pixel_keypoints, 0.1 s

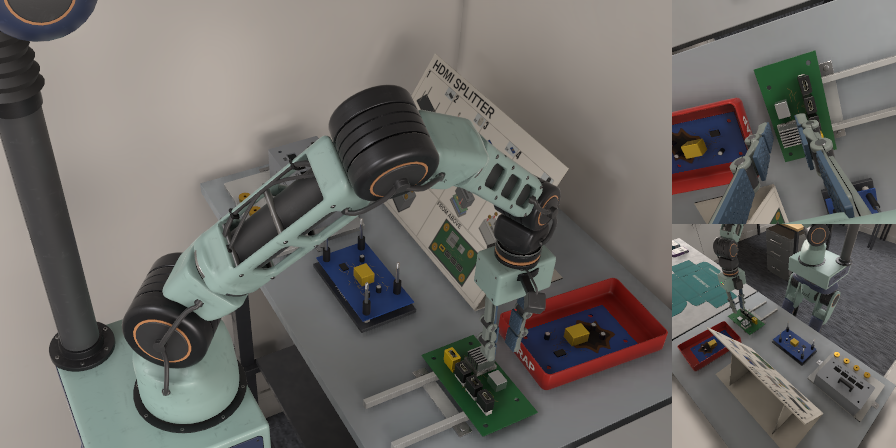R 253 180 1352, 0 76 65, -91 28 -32, 32. Base. Camera 1970, 0 -77 -64

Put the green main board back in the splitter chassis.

R672605507676678506649696506 B500500500
